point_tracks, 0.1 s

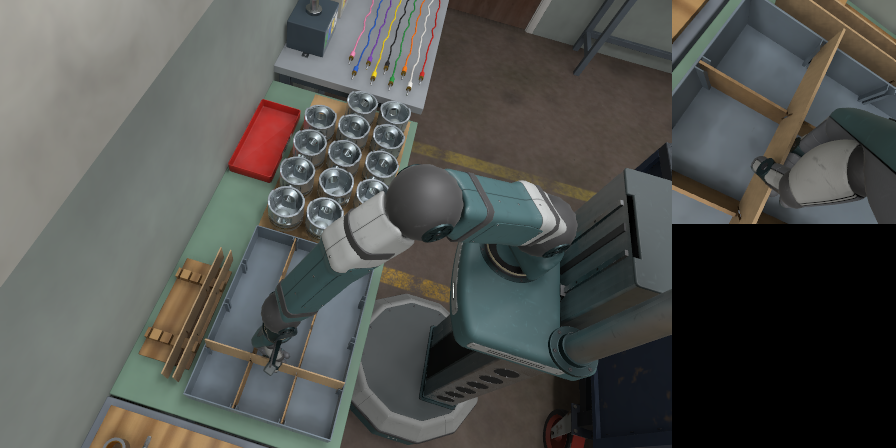R -117 304 957, 38 70 61, -80 -9 59, 0, tips 40 53 117, 21 43 118, 5 43 114. Base. Camera 1069, 12 -49 -86
0: (256.5, 329.5, 0.884)
1: (285.9, 360.1, 0.951)
2: (279.4, 357.6, 0.963)
3: (0.040, 0.053, 0.117)
4: (0.021, 0.043, 0.118)
5: (0.005, 0.043, 0.114)
base: (0.000, 0.000, 0.000)

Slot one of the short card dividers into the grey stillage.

0: (257.0, 331.5, 0.889)
1: (286.1, 361.9, 0.956)
2: (279.6, 359.3, 0.968)
3: (0.031, 0.058, 0.116)
4: (0.020, 0.041, 0.117)
base: (0.000, 0.000, 0.001)
